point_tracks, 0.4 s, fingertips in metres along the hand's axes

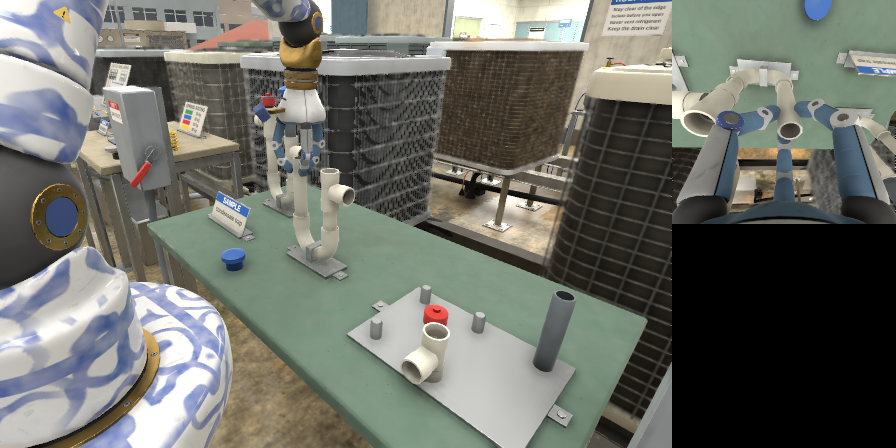R -68 -111 738, -4 89 46, -30 -45 84, 19, tips 0 -13 145, 19 11 146, -15 10 146. Base. Camera 413, 1 -90 -43
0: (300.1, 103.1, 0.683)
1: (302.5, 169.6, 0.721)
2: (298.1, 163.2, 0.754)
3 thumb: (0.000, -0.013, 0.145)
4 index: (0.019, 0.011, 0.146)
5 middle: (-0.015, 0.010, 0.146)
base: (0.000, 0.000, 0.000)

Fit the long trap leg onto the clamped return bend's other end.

0: (300.1, 104.8, 0.684)
1: (302.6, 171.2, 0.722)
2: (298.0, 164.5, 0.757)
3 thumb: (0.000, -0.014, 0.145)
4 index: (0.020, 0.012, 0.146)
5 middle: (-0.016, 0.010, 0.146)
